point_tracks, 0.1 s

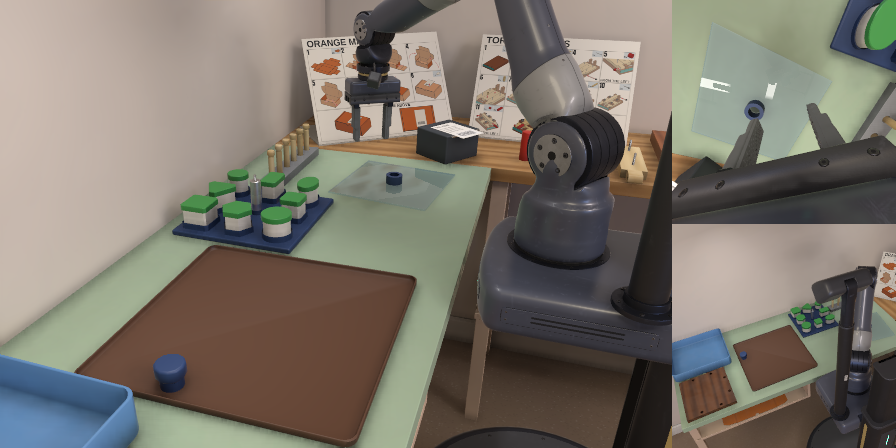R 77 -198 1334, -1 90 43, -96 11 -24, 56. Base. Camera 537, 0 -90 -44
0: (371.8, 78.1, 1.282)
1: (386.3, 131.7, 1.343)
2: (353.5, 134.2, 1.324)
base: (0.000, 0.000, 0.000)

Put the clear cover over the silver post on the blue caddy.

0: (389.3, 81.8, 1.310)
1: (402.2, 133.7, 1.374)
2: (371.4, 137.1, 1.349)
